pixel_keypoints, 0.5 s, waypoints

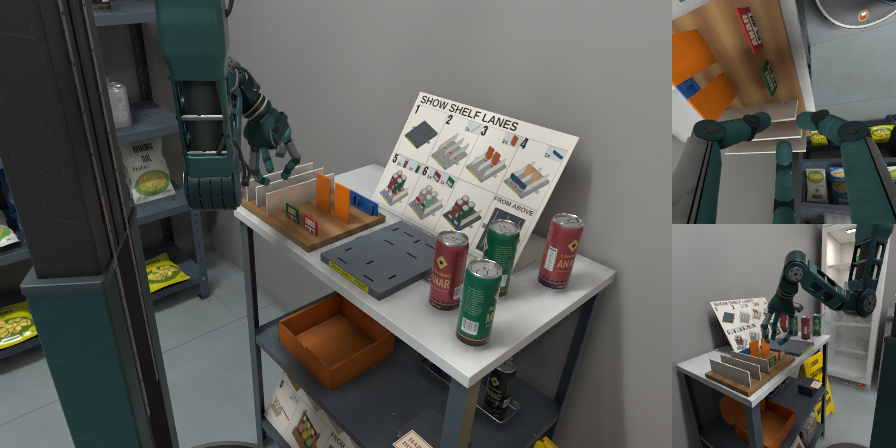R -139 -112 1160, 3 71 70, -99 -6 10, 32, tips 0 -25 152, 21 12 153, -21 12 153. Base. Camera 600, 2 -88 -48

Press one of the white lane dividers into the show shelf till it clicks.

R429354500448424500423421500t500500500i500500500m500500500 B508500479
